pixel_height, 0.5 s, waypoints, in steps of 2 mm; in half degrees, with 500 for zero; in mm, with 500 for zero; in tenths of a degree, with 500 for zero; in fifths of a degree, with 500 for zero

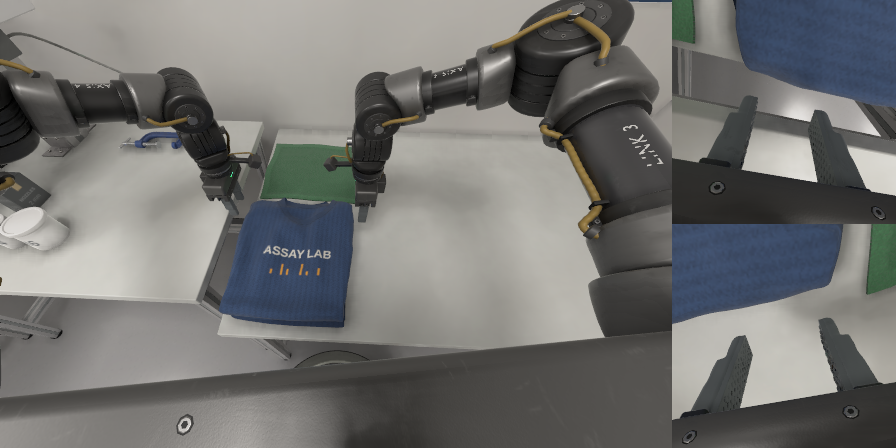R 69 509 407, 0 100 0, 5 0 100, 55. L -267 510 423, 0 100 0, -4 0 -100, 43. Base. Head -5 55. Camera 1371, 0 82 57, 100 0 0

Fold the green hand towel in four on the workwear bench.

R358189429500500500488 L250183429500500500495 B500500500 E501500
